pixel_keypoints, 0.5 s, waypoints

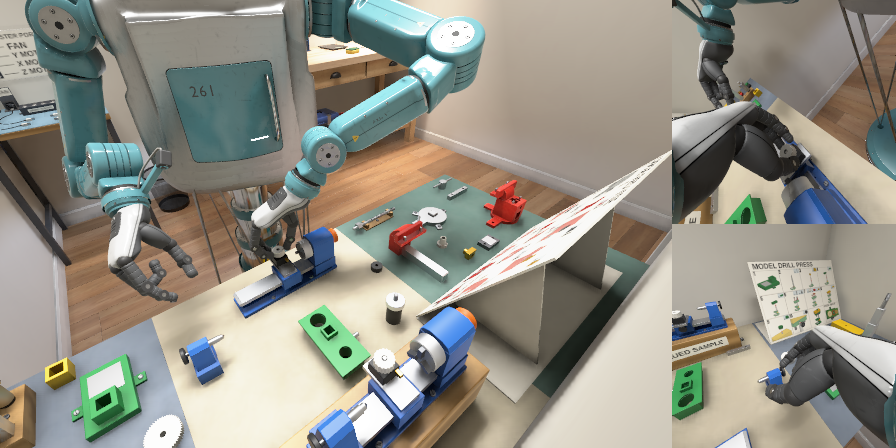R -243 91 489, 65 68 34, -22 60 -77, 20, tips 16 23 125, 15 72 125, 7 44 74. L -117 47 638, 3 79 61, 90 -28 32, 22, tips 15 -30 123, 24 -67 125, 5 -66 125. Base. Camera 503, -3 -80 -61

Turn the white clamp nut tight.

R275507500352570504335601496t500501500i500500500m500500499 L433459498446523515438546478t500501500i500499500m500500500 B500500500
